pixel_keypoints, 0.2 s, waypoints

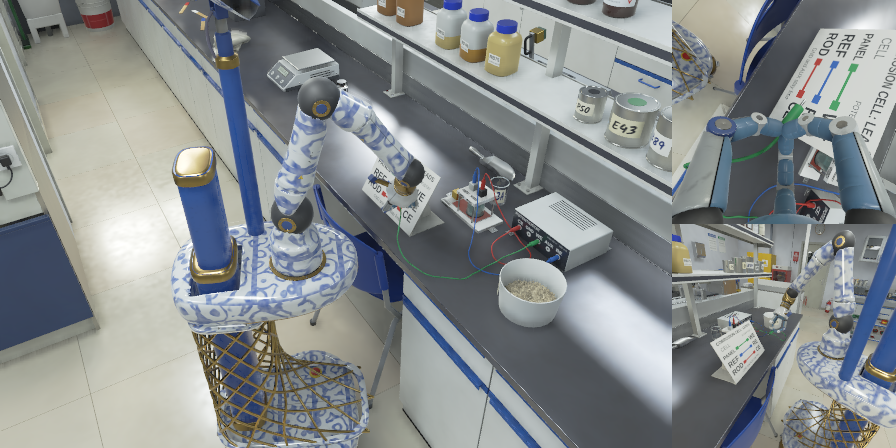R 181 -62 1736, -3 27 96, 79 -58 19, 1, tips 0 -10 132, 6 2 129, -6 6 134. Base. Camera 2022, -5 -78 -62

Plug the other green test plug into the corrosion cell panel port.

R582445470574469472577465472t500511491i489495491m516488484
